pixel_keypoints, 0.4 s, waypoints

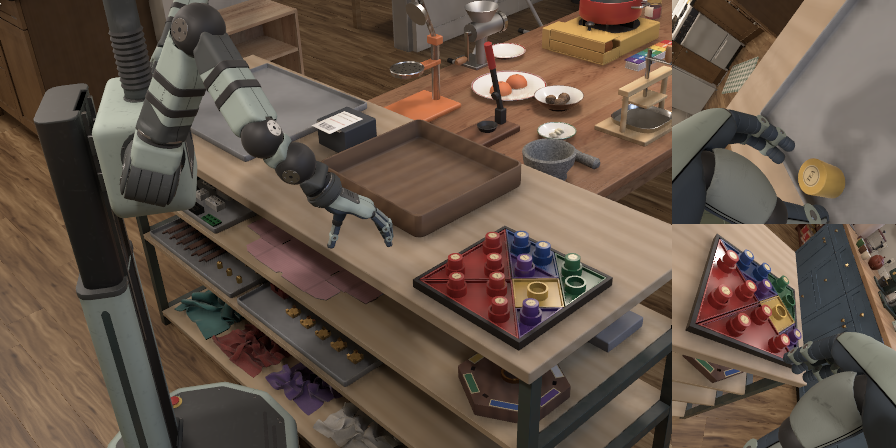R 41 28 1522, 8 84 53, 99 -13 5, 81, tips 13 -10 103, 18 89 104, 3 90 105, -11 90 102. L -446 -347 2470, 9 85 52, 64 35 -69, 49, tips 13 -8 105, 20 -70 105, 5 -70 105, -8 -34 55. Base. Camera 1039, -9 -84 -53

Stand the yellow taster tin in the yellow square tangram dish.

R517436500t500500500 L339263500354327499340316501t500500500i500500500m500500500r500500500 B501499500
